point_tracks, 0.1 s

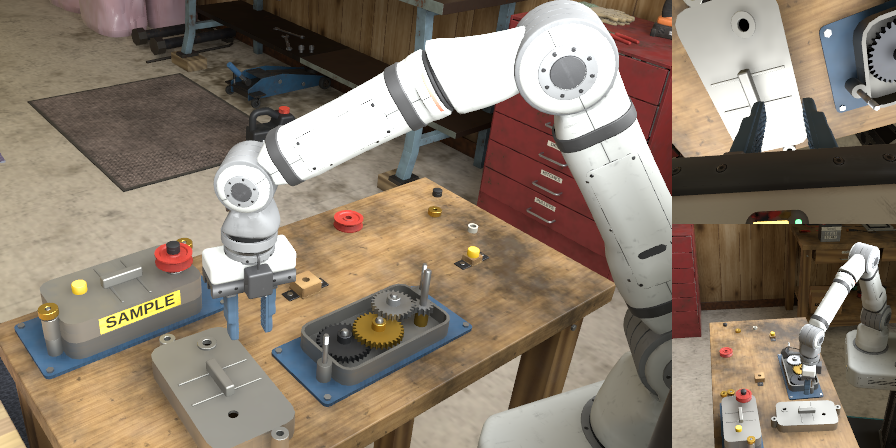R -115 135 985, -6 85 52, 91 -17 38, 36. Base. Camera 746, 6 -86 -51
0: (248.4, 249.1, 0.923)
1: (228.7, 328.6, 0.975)
2: (268.5, 319.4, 0.996)
base: (0.000, 0.000, 0.000)

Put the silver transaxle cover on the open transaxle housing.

0: (220.9, 270.8, 0.917)
1: (203.5, 351.2, 0.966)
2: (242.3, 338.3, 0.993)
